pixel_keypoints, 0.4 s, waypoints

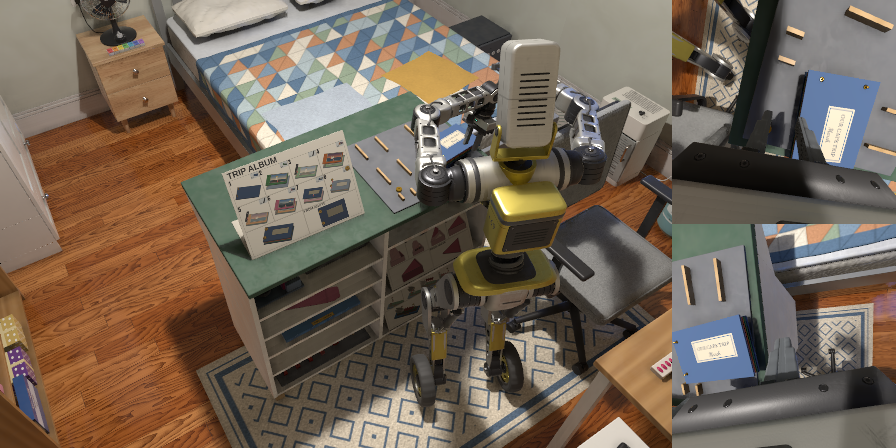R 581 -441 2125, -28 51 81, 78 -38 50, 0. L 483 -286 2000, -17 75 65, -57 -61 56, 33. Base. Camera 2245, -3 -66 -75

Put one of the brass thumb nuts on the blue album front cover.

R667293500 L650343504636381504651387512 B500500500
